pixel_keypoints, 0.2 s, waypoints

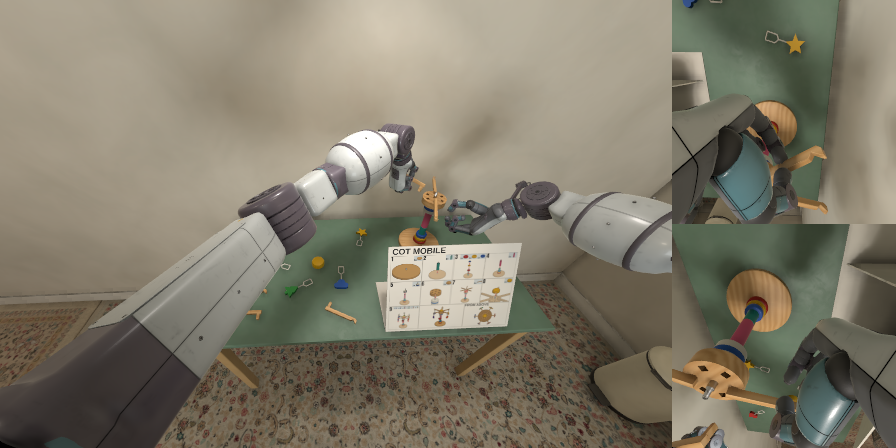R 387 -36 790, -87 -26 42, 4 82 58, 8, tips 24 38 133, 26 79 135, 9 54 93. L 297 -173 870, 75 -5 66, 29 -87 -40, 0, tips 25 -43 133, 28 -70 136, 9 -55 79. Base. Head -2 43. Camera 788, 0 -73 -69

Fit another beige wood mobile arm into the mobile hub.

R647495499610475495607489502t500499500i500499500m500500499 L565430508582426509580434510t502487494i502512493m500500500 B500500500
